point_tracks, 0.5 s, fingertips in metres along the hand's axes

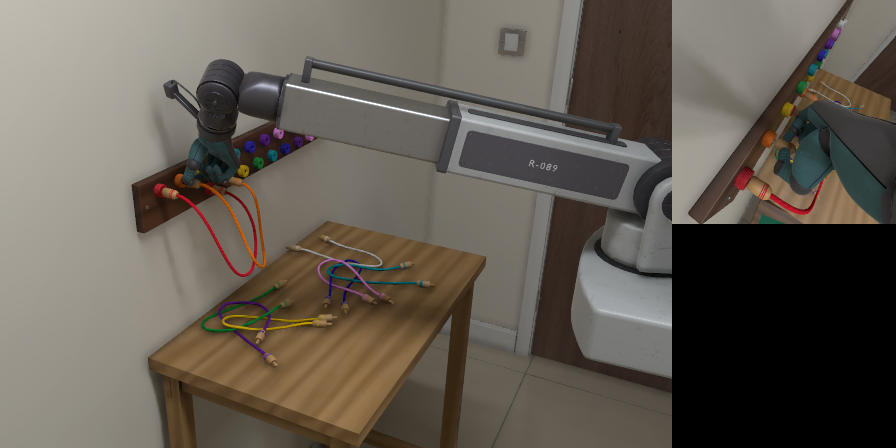R -263 -67 1271, -51 83 22, 31 -6 95, 0, tips 15 37 105, 19 60 103, 7 33 70, -8 29 64, -17 31 56. Base. Camera 784, 1 -91 -42
0: (221.5, 129.0, 1.244)
1: (187.1, 185.9, 1.261)
2: (192.6, 185.8, 1.280)
3 thumb: (0.015, 0.037, 0.105)
4 index: (0.019, 0.060, 0.103)
5 middle: (0.007, 0.033, 0.070)
6 ring: (-0.008, 0.029, 0.064)
7 little: (-0.017, 0.031, 0.056)
base: (0.000, 0.000, 0.000)

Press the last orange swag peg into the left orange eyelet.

0: (214.5, 128.4, 1.249)
1: (180.3, 185.2, 1.265)
2: (186.0, 185.1, 1.285)
3 thumb: (0.022, 0.066, 0.077)
4 index: (0.027, 0.031, 0.076)
5 middle: (0.007, 0.032, 0.070)
6 ring: (-0.008, 0.029, 0.063)
7 little: (-0.016, 0.031, 0.056)
